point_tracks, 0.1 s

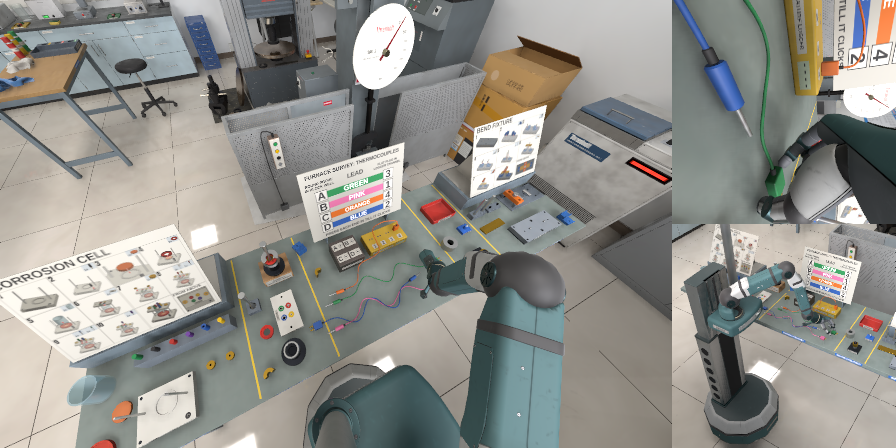R 397 154 912, 61 23 76, -38 -76 53, 24, tips 15 19 124, 15 74 125, 6 43 74. Base. Head 65 55. Camera 848, 0 -57 -82
0: (423.5, 257.6, 0.820)
1: (436.0, 265.5, 0.900)
2: (429.3, 256.2, 0.923)
3: (0.015, 0.019, 0.124)
4: (0.015, 0.074, 0.125)
5: (0.006, 0.043, 0.074)
base: (0.000, 0.000, 0.000)
head: (1.135, 0.960)

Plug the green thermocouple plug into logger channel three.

0: (423.6, 257.6, 0.820)
1: (435.5, 264.9, 0.901)
2: (429.7, 256.9, 0.922)
3: (0.015, 0.025, 0.124)
4: (0.015, 0.069, 0.125)
5: (0.006, 0.044, 0.074)
